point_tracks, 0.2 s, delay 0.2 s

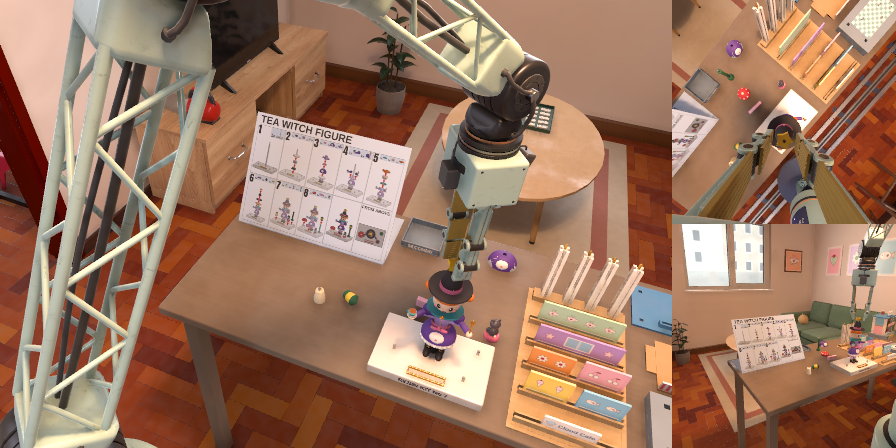R 216 60 923, -3 75 66, 17 66 -73, 43. Camera 956, 3 -75 -66
0: (470.8, 204.6, 0.843)
1: (451.0, 244.5, 0.946)
2: (463.3, 269.8, 0.900)

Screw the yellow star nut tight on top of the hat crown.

0: (471.0, 204.6, 0.844)
1: (442.1, 248.2, 0.939)
2: (472.6, 266.0, 0.908)
